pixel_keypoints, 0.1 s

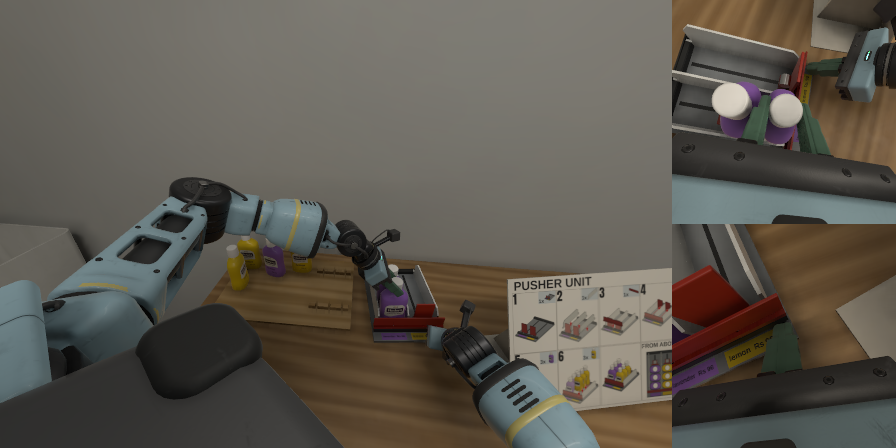R 290 304 667, 16 28 95, 97 13 -20, 0. L 162 167 654, 64 65 41, 1 53 -85, 31. Base. Head 41 31. Camera 1433, 0 -86 -52

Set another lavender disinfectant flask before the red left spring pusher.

R616678509599666507607669507 L533553502562606492556579512 B500500500
